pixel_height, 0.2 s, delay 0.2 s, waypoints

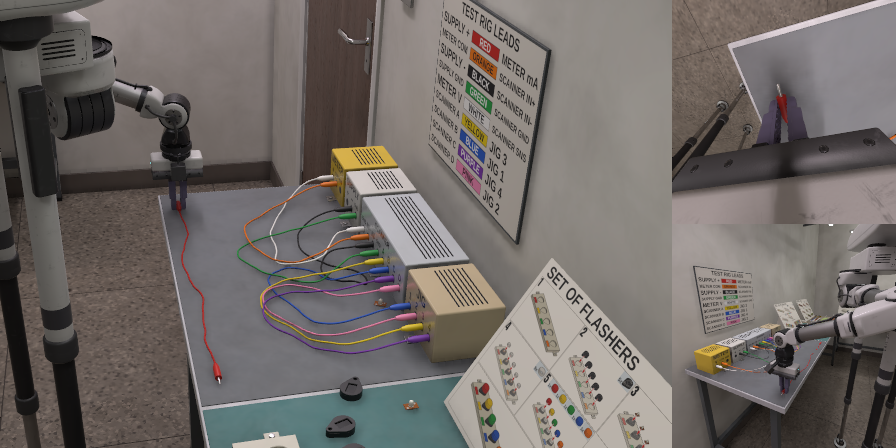R -315 932 1800, 0 100 0, 97 0 25, 10. Base. Camera 946, 2 47 88, 100 -5 0

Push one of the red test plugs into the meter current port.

R185183064500510500490 B500500500
